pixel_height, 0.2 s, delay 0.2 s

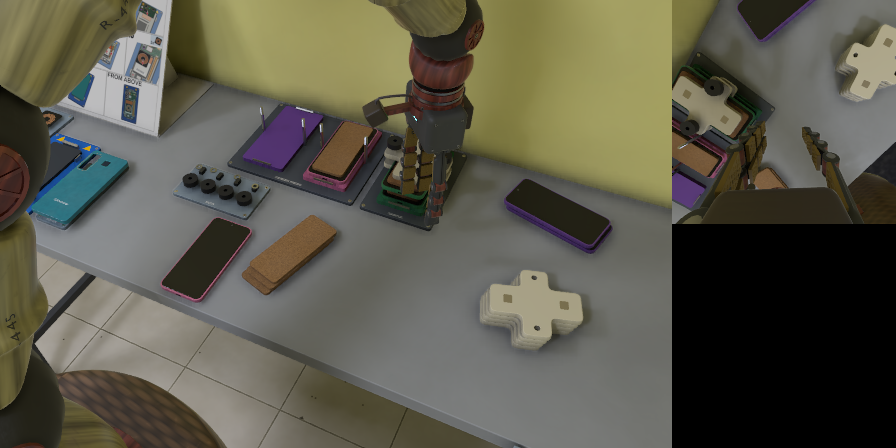R 115 640 646, -1 100 0, 25 1 -97, 58. Base. Camera 744, -2 73 68, 100 2 0

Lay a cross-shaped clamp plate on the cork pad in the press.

R481246100499546499500 B500500500
